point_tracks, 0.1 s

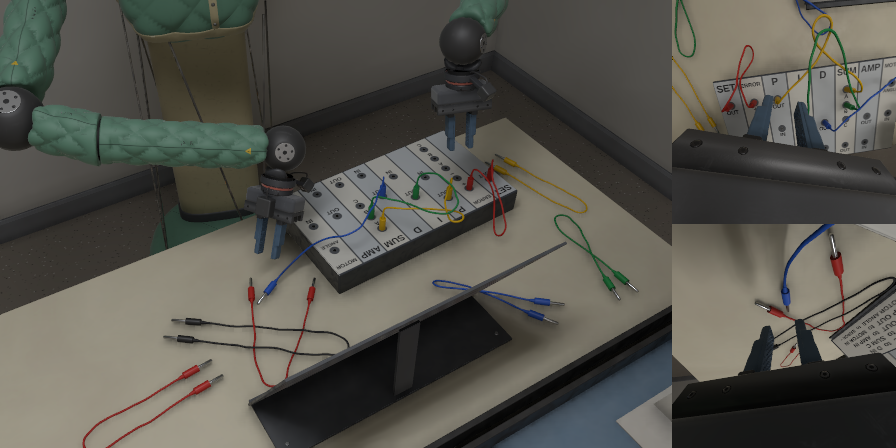R -137 52 1450, -17 95 25, 87 26 -41, 29. L 253 -166 1471, 6 87 49, -98 15 -15, 29. Camera 1938, 0 -72 -70
0: (275.5, 191.5, 1.420)
1: (256.6, 245.7, 1.460)
2: (276.8, 252.4, 1.440)
10: (460.7, 84.9, 1.412)
11: (447.7, 143.2, 1.467)
12: (470.4, 140.0, 1.474)

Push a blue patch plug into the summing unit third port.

0: (290.9, 200.5, 1.422)
1: (266.3, 250.4, 1.469)
2: (285.2, 260.2, 1.449)
10: (460.9, 85.3, 1.412)
11: (447.9, 143.5, 1.467)
12: (470.6, 140.4, 1.474)
